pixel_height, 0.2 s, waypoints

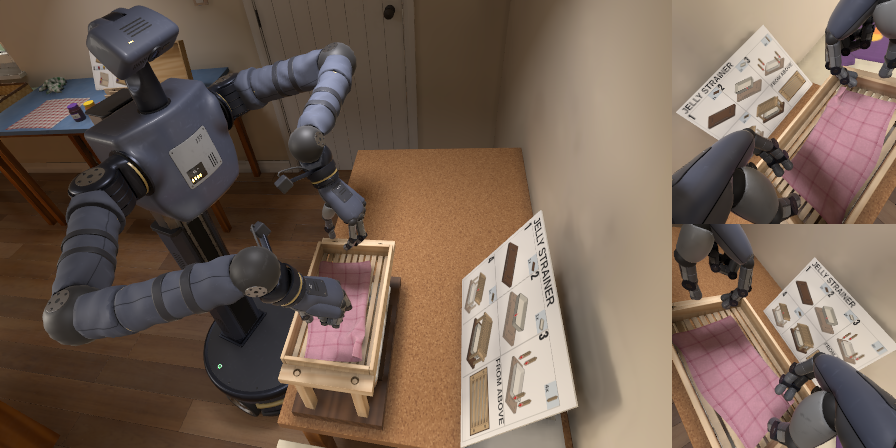R -136 645 438, -20 98 7, 95 18 26, 27, tips 15 25 124, 23 68 125, 6 68 125, -10 40 66, -22 40 59. L -96 643 630, -22 97 2, -82 -20 54, 27, tips 15 -26 124, 24 -68 125, 6 -68 125, -10 -40 66, -22 -40 59. Base. Camera 917, -11 68 72, 99 16 0

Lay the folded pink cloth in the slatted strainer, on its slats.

R296302305499500490501t500500500m500501500r500500500l500500500 L320226307498500490500t500500500i500500500m500499500r500500500l500500499 B500500500
